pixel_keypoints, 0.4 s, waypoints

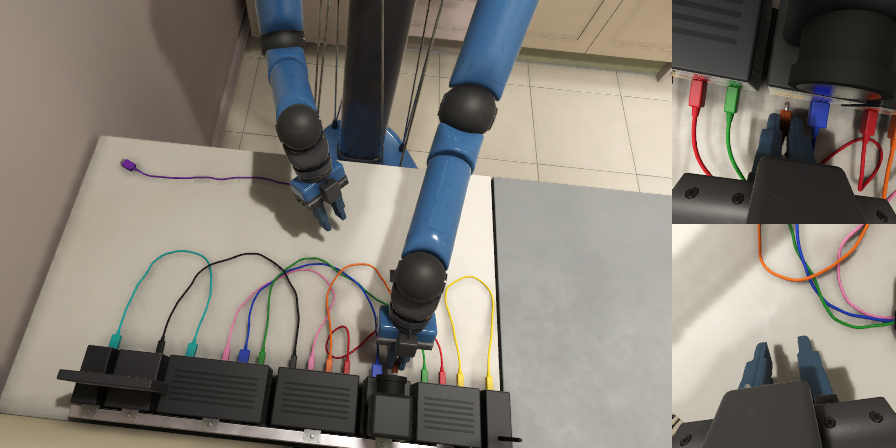R -8 -12 909, 24 67 70, -77 57 -29, 29. L 110 249 824, -8 76 65, -99 -11 1, 10. Base. Camera 888, 3 -41 -91

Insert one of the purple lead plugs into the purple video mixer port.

R476383531503433534489458532 L571640500554699500564701500 B500500500
